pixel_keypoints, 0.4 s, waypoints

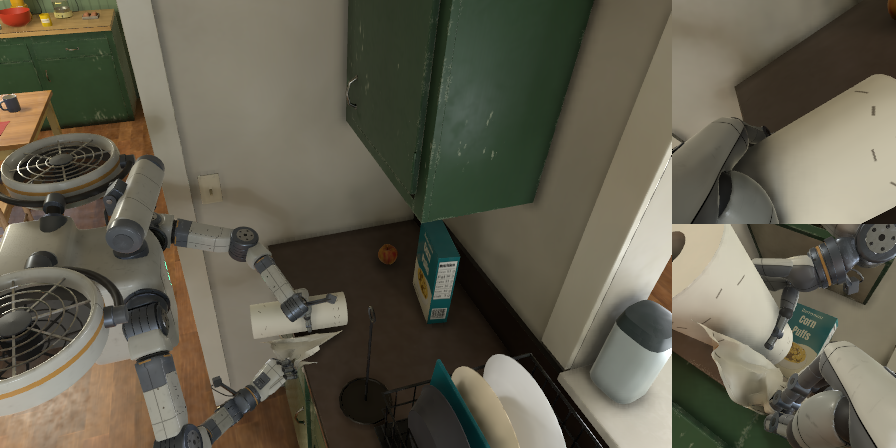R -144 427 1450, 53 10 84, 46 -87 -18, 0, tips 17 38 126, 22 51 126, 8 49 126, -12 47 122, -27 49 109. L -91 280 1526, 13 68 72, 19 70 -69, 90, tips 14 6 123, 21 -103 125, 4 -94 127, -13 -95 123, -28 -101 104. Camera 2107, 1 -80 -60

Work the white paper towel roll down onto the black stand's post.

R422724498447720499451708498t502537481i497480491m497489494r500501500l500501501 L463600499473651502469615495t498479502i500514503m501512499r500503499l501507503
